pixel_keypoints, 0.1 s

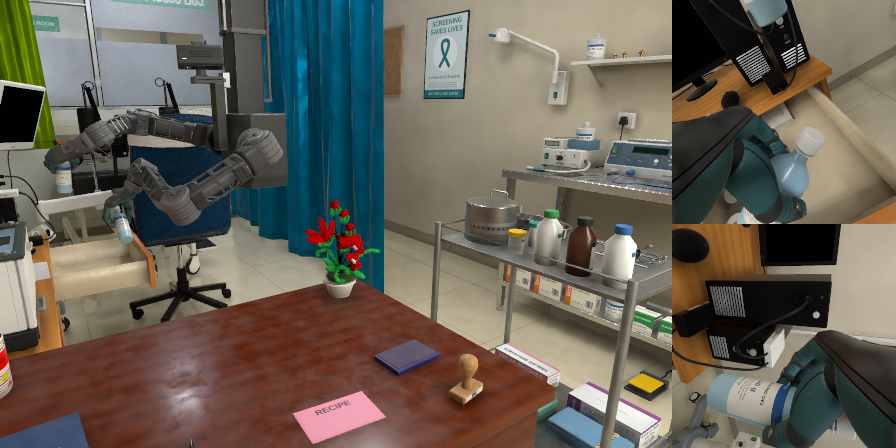R -987 -196 1667, -54 42 73, -74 17 -64, 40, tips 14 12 124, 21 67 126, 5 65 126, -13 61 121. L -815 -7 1739, -6 93 37, 84 -15 52, 36, tips 16 -14 124, 22 -63 126, 3 -67 126, -12 -67 121. Base. Camera 618, 0 -97 -26

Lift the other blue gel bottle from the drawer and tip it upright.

R230391500233416497219418503t501532493i499482495m500488496r500497499 L288438506296479512285482517t501471494i498518494m501511496r500503499
